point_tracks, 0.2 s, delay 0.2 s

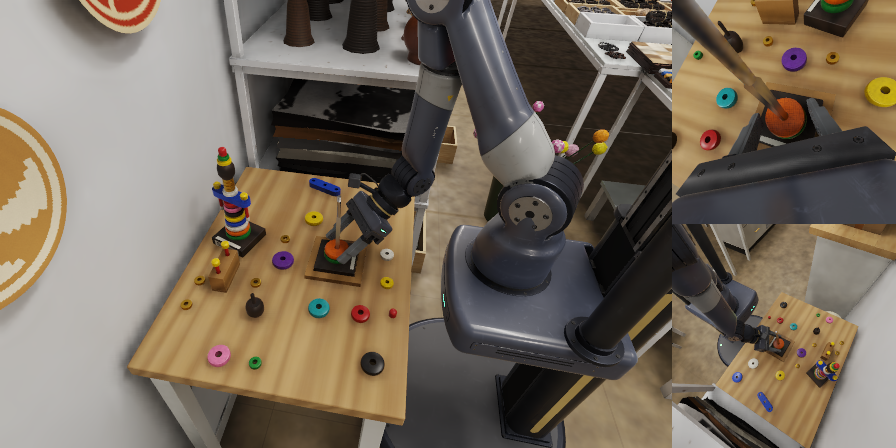R 4 49 866, -68 67 30, -33 -65 68, 66. Base. Camera 677, 2 -73 -68
0: (375.7, 208.2, 0.830)
1: (343.6, 258.8, 0.836)
2: (330.6, 232.2, 0.895)
base: (0.000, 0.000, 0.000)

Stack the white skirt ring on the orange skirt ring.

0: (386.3, 201.9, 0.828)
1: (354.0, 252.6, 0.835)
2: (340.3, 226.3, 0.894)
